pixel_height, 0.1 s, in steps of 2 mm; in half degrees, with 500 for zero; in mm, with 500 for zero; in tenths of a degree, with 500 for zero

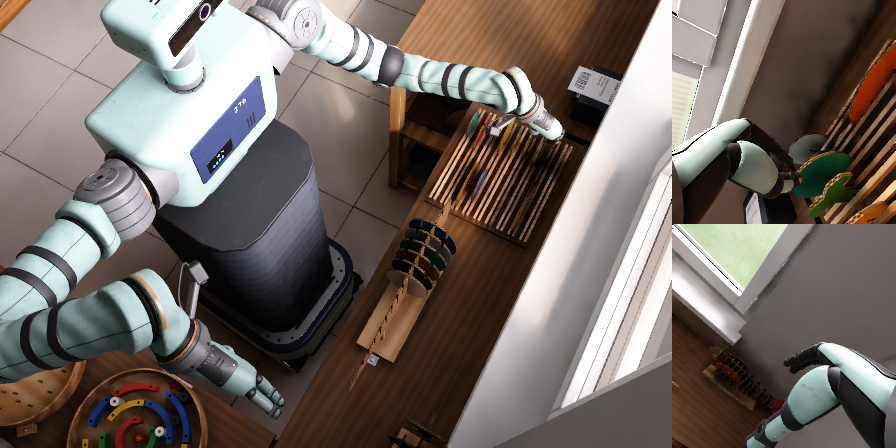R -168 812 141, 0 100 0, 82 0 -58, 81, tips 13 -10 103, 18 89 104, 3 90 105. L 382 1222 737, 16 95 27, -87 1 49, 5, tips 13 -27 104, 13 -52 106, 6 -37 62. Base. Camera 2091, -6 91 41, 100 7 0

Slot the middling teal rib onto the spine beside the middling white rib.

R246381640500500500500 L542139432500500500495t500495500i501507500m500500500 B500500500
